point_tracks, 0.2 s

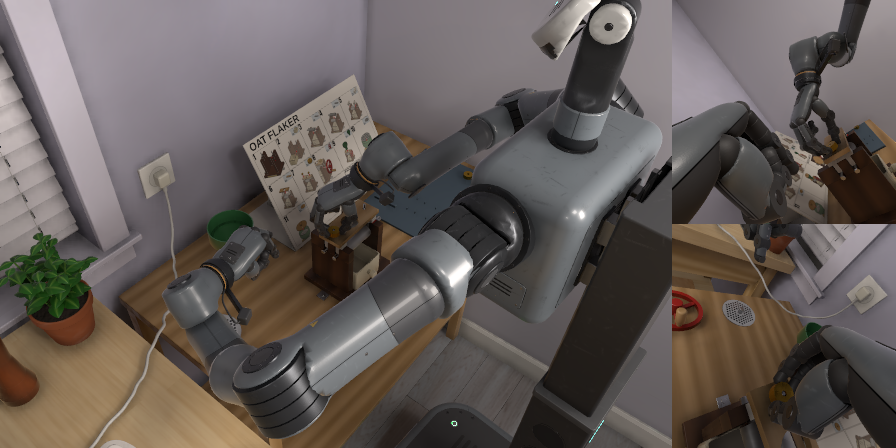R -3 13 1283, 0 72 69, -100 0 0, 17, tips 16 31 122, 25 64 124, 6 64 123, -13 40 64. L -128 58 1156, 33 13 93, -36 93 0, 0, tips 23 -44 80, 24 -48 124, 6 -44 75, -13 -40 67. Base. Camera 1090, 0 -72 -69
0: (333.6, 186.7, 1.200)
1: (342.1, 228.7, 1.283)
2: (325.3, 228.8, 1.283)
3: (0.016, 0.031, 0.122)
4: (0.025, 0.064, 0.124)
5: (0.006, 0.064, 0.123)
6: (-0.013, 0.040, 0.064)
10: (240.5, 247.0, 1.044)
11: (268.2, 257.3, 1.156)
12: (271.9, 247.8, 1.156)
13: (0.023, -0.044, 0.080)
14: (0.024, -0.048, 0.124)
15: (0.006, -0.044, 0.075)
16: (-0.013, -0.040, 0.067)
base: (0.000, 0.000, 0.000)

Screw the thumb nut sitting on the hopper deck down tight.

0: (332.5, 186.4, 1.199)
1: (337.7, 228.6, 1.282)
2: (327.8, 228.3, 1.283)
3: (0.024, 0.077, 0.095)
4: (0.023, 0.040, 0.114)
5: (0.006, 0.039, 0.111)
6: (-0.013, 0.040, 0.062)
10: (240.2, 247.0, 1.044)
11: (267.9, 257.4, 1.156)
12: (271.6, 247.9, 1.156)
13: (0.023, -0.045, 0.080)
14: (0.024, -0.047, 0.124)
15: (0.006, -0.043, 0.075)
16: (-0.013, -0.040, 0.066)
